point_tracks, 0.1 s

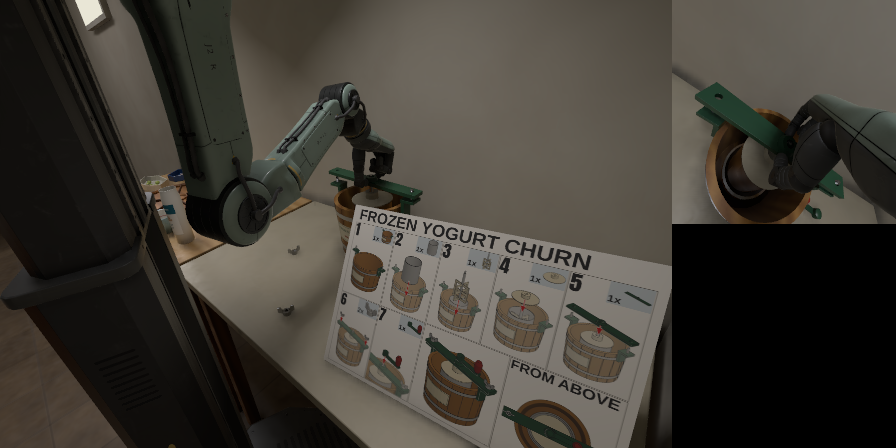R 98 -109 854, 9 88 47, 68 -40 61, 18, tips 23 31 129, 23 82 130, 8 54 76, -14 51 67. Base. Camera 505, -10 -88 -46
0: (369.1, 138.8, 0.797)
1: (366.5, 185.2, 0.842)
2: (375.2, 180.7, 0.865)
3: (0.023, 0.031, 0.129)
4: (0.023, 0.082, 0.130)
5: (0.008, 0.054, 0.076)
6: (-0.014, 0.051, 0.067)
base: (0.000, 0.000, 0.000)

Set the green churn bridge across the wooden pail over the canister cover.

0: (369.2, 140.4, 0.799)
1: (368.4, 185.7, 0.849)
2: (373.5, 183.0, 0.863)
3: (0.024, 0.044, 0.124)
4: (0.025, 0.068, 0.125)
5: (0.008, 0.053, 0.076)
